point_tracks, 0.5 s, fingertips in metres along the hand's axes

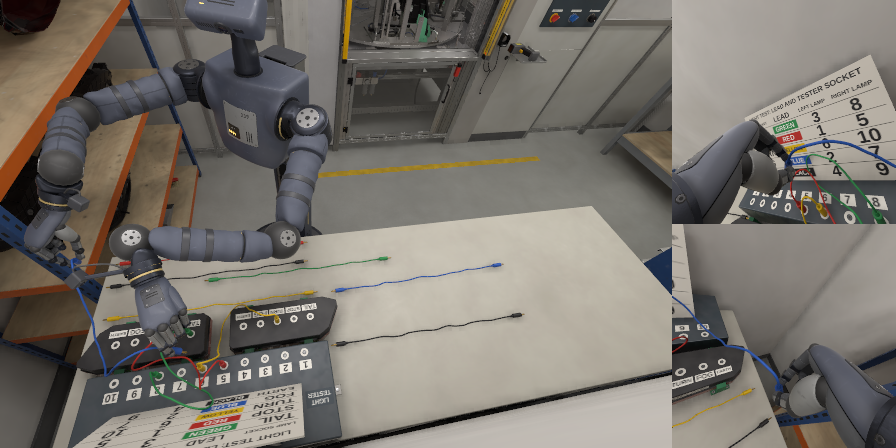R -617 81 703, 2 67 74, -65 57 -50, 2, tips 15 35 125, 16 58 126, 6 45 64, -10 43 57, -21 41 52. L -334 246 600, 10 87 48, -58 -34 74, 1, tips 15 -35 124, 16 -58 126, 6 -44 64, -10 -43 56, -22 -42 51. Base. Camera 908, 6 -60 -79
0: (32.5, 223.5, 0.614)
1: (76.8, 254.9, 0.708)
2: (66.8, 260.7, 0.697)
3 thumb: (0.015, 0.035, 0.125)
4 index: (0.016, 0.058, 0.126)
5 middle: (0.006, 0.045, 0.064)
6 ring: (-0.010, 0.043, 0.057)
7 little: (-0.021, 0.041, 0.052)
10: (143.9, 301.4, 0.542)
11: (167.4, 342.7, 0.608)
12: (169.2, 349.5, 0.592)
13 thumb: (0.015, -0.035, 0.124)
14 index: (0.016, -0.058, 0.126)
15 middle: (0.006, -0.044, 0.064)
16 ring: (-0.010, -0.043, 0.056)
17 little: (-0.022, -0.042, 0.051)
base: (0.000, 0.000, 0.000)

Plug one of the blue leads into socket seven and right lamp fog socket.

0: (34.2, 232.8, 0.624)
1: (81.2, 267.8, 0.704)
2: (72.0, 273.5, 0.694)
3 thumb: (0.016, 0.044, 0.122)
4 index: (0.018, 0.047, 0.123)
7 little: (-0.022, 0.042, 0.051)
10: (152.0, 296.1, 0.564)
11: (162.1, 340.6, 0.620)
12: (167.3, 345.3, 0.610)
13 thumb: (0.015, -0.043, 0.122)
14 index: (0.017, -0.050, 0.124)
17 little: (-0.021, -0.042, 0.051)
base: (0.000, 0.000, 0.001)
